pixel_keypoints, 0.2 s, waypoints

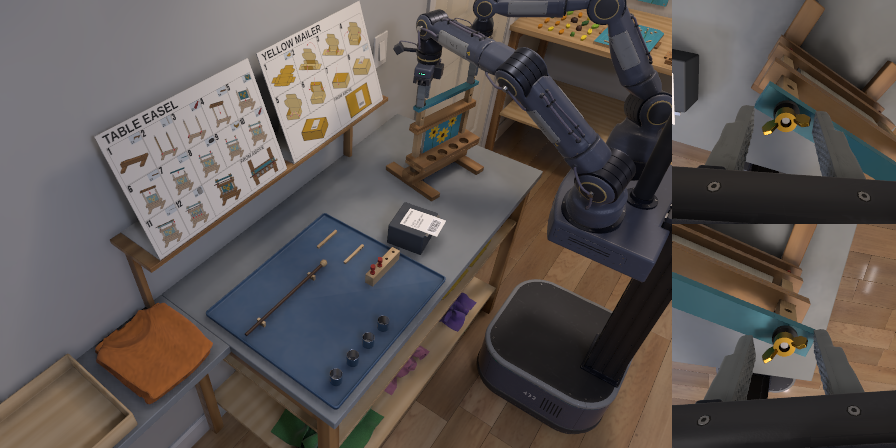R 430 -468 1711, 0 73 69, 39 -63 67, 46. L 258 -372 1610, 0 72 69, 38 -64 67, 46. Base. Camera 1159, 0 -73 -69

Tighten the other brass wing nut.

R640223500637285499632269501 L590255500582304501587321499 B500500500
